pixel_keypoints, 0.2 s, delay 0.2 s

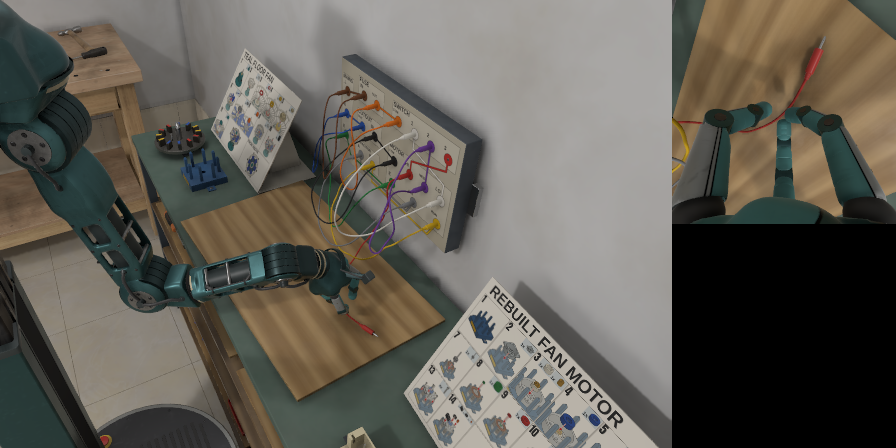R 15 172 1160, 28 62 73, -73 63 -26, 14, tips 0 -25 153, 9 5 152, -8 5 152. Base. Camera 1766, 2 -77 -63

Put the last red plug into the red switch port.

R492568495514604496501623494t500500500i500500500m500500500 B500500500
